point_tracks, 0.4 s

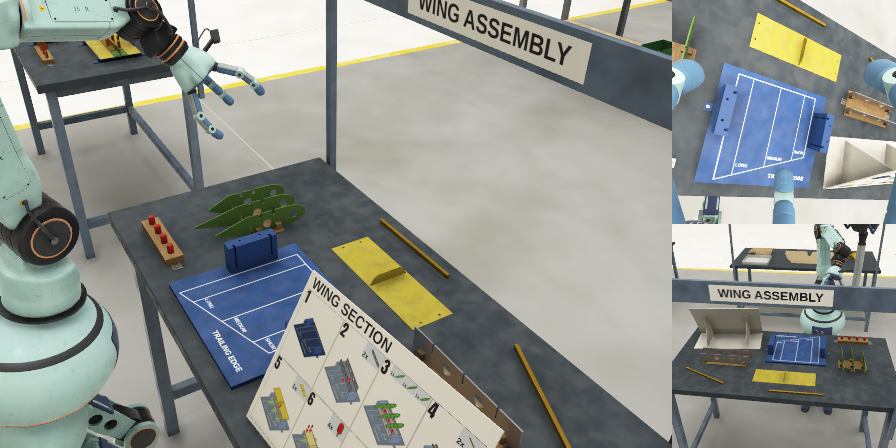R -207 -238 1349, 64 58 50, 32 39 -86, 120, tips 0 -68 147, 59 34 147, -59 34 147. Base. Camera 939, 1 -84 -54
0: (189.0, 65.3, 1.289)
1: (227.1, 98.7, 1.410)
2: (240.3, 114.8, 1.289)
3: (0.000, -0.068, 0.147)
4: (0.059, 0.034, 0.147)
5: (-0.059, 0.034, 0.147)
base: (0.000, 0.000, 0.000)

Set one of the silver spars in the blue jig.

0: (220.9, 94.6, 1.268)
1: (258.5, 126.2, 1.377)
2: (263.7, 149.7, 1.285)
3: (0.000, -0.058, 0.147)
4: (0.043, 0.025, 0.147)
5: (-0.043, 0.025, 0.147)
